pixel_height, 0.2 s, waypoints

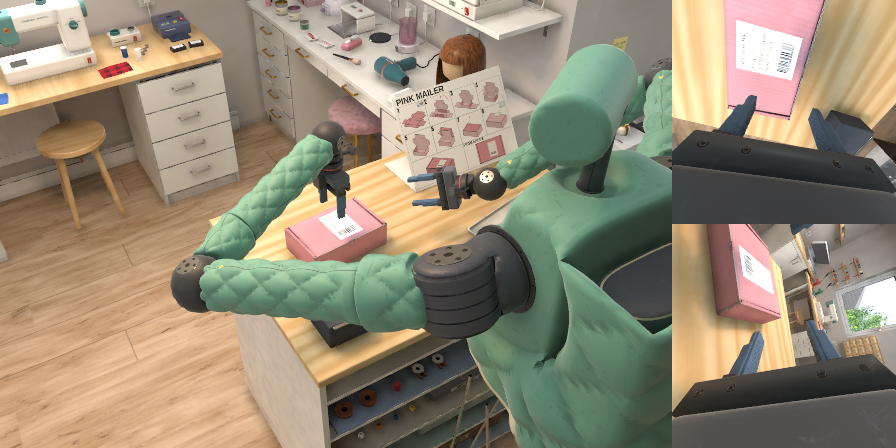R 171 1090 1482, -92 27 27, -19 -94 28, 60. L -56 1061 1390, 0 100 0, 56 0 -83, 74. Base. Camera 1251, -3 63 78, 100 4 0

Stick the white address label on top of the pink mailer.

R413190160500500500500 L324209209499500500500 B500500500
